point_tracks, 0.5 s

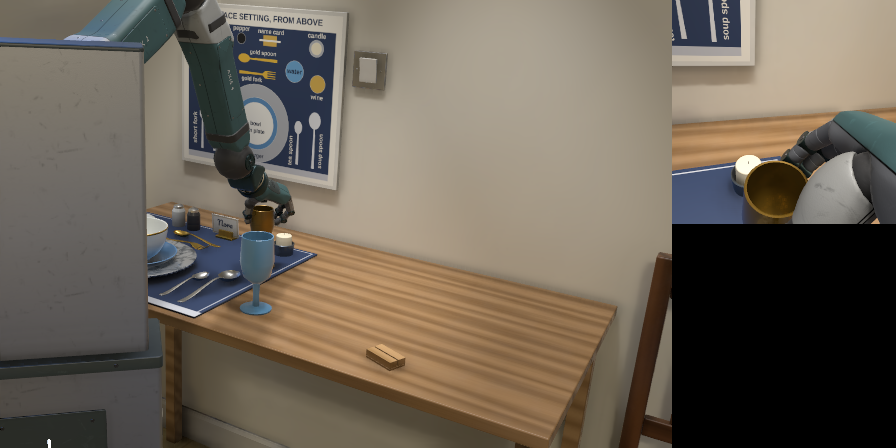R -159 -14 1600, -30 62 72, 90 -7 43, 47, tips 15 13 124, 21 75 125, 4 76 125. Base. Camera 583, 6 -95 -29
0: (275.7, 180.1, 1.513)
1: (248.1, 217.5, 1.586)
2: (277.0, 215.4, 1.615)
3: (0.015, 0.013, 0.124)
4: (0.021, 0.075, 0.125)
5: (0.004, 0.076, 0.125)
base: (0.000, 0.000, 0.000)

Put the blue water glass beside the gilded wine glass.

0: (275.9, 180.0, 1.513)
1: (239.5, 217.9, 1.577)
2: (285.1, 214.7, 1.623)
3: (0.015, -0.004, 0.124)
4: (0.021, 0.097, 0.125)
5: (0.004, 0.097, 0.125)
